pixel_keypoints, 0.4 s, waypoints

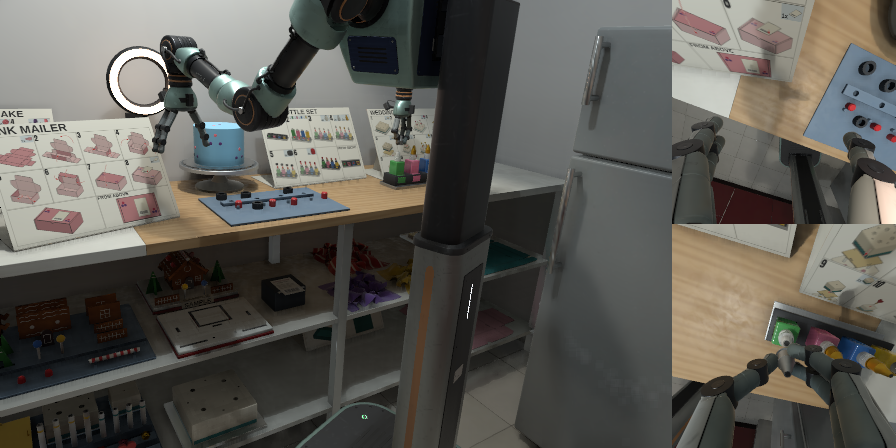R 239 -313 1854, -4 94 35, 61 -26 75, 9, tips 0 -14 145, 12 12 146, -12 13 147. L -404 -211 1314, -6 95 32, 61 -22 76, 126, tips 0 75 145, 12 -74 147, -12 -74 147. Base. Camera 466, 6 -95 -32

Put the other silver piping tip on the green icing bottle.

R566328502563377505565376500t500509496i500493497m500494497 L345310500369376500323384500 B500500500
